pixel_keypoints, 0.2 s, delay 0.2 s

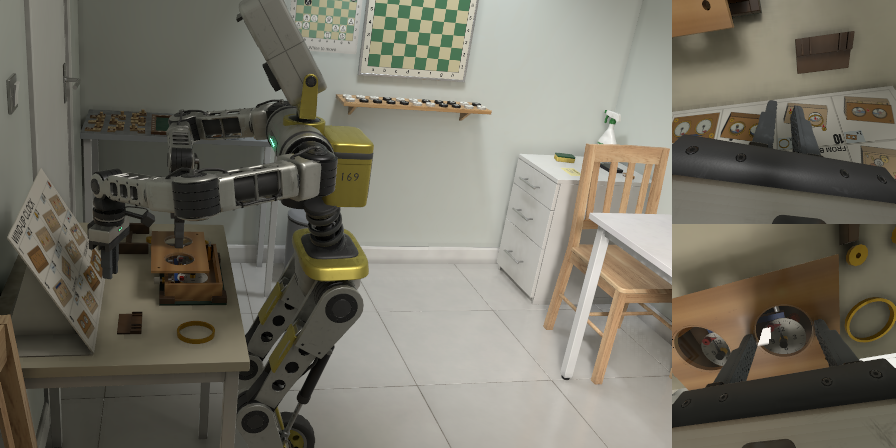R -407 34 1860, -11 92 37, -22 -38 90, 73. L -512 106 1630, -10 92 37, -13 35 -93, 19. Base. Camera 854, 11 -92 -37

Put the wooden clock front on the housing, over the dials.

R346454497345529499345510494 L274495500271573500279563500 B500500500
